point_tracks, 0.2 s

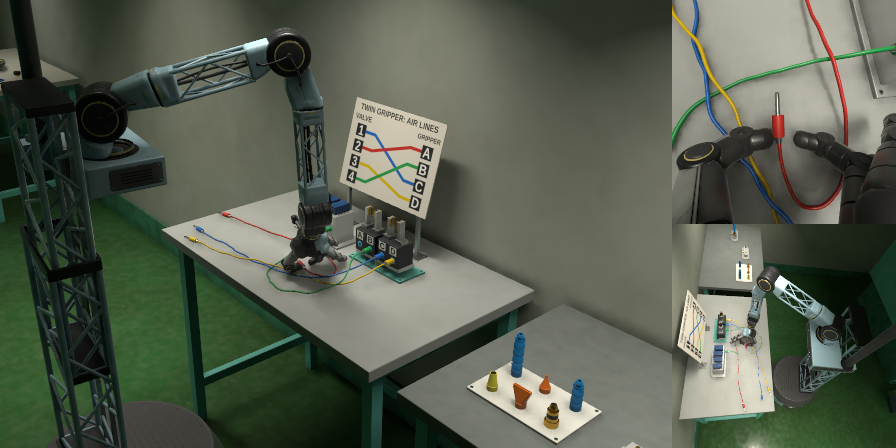R -98 131 2401, -14 58 81, 87 -32 37, 23, tips 0 -24 158, 30 124 157, 0 22 160, -30 122 159. Base. Camera 1116, 0 -91 -41
0: (308.0, 243.4, 2.305)
1: (297.8, 266.9, 2.393)
2: (309.9, 262.3, 2.409)
3: (0.000, -0.024, 0.158)
4: (0.030, 0.124, 0.157)
5: (0.000, 0.022, 0.160)
6: (-0.030, 0.122, 0.159)
base: (0.000, 0.000, 0.000)

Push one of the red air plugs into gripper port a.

0: (308.0, 243.4, 2.305)
1: (297.9, 266.9, 2.393)
2: (309.9, 262.3, 2.409)
6: (-0.030, 0.125, 0.156)
